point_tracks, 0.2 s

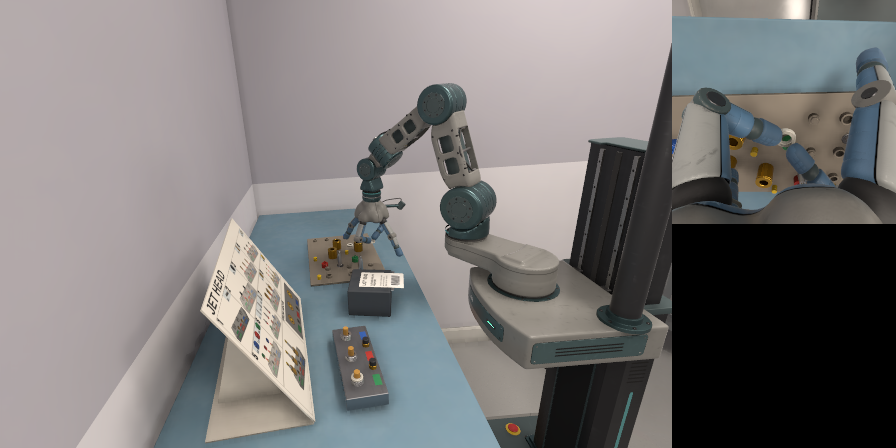R 118 70 1233, 3 93 38, -66 30 -69, 14, tips 0 -16 127, 108 0 151, 0 17 127, -107 0 150. Base. Camera 568, -6 -93 -35
0: (370.6, 210.1, 1.188)
1: (373.4, 242.2, 1.244)
2: (367.5, 245.7, 1.221)
3: (0.000, -0.016, 0.127)
4: (0.108, 0.000, 0.151)
5: (0.000, 0.017, 0.127)
6: (-0.107, 0.000, 0.150)
base: (0.000, 0.000, 0.000)

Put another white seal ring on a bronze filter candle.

0: (369.1, 207.7, 1.150)
1: (372.4, 241.1, 1.205)
2: (366.3, 244.4, 1.184)
3: (0.000, -0.015, 0.126)
4: (0.112, 0.000, 0.147)
5: (0.000, 0.016, 0.126)
6: (-0.112, 0.000, 0.147)
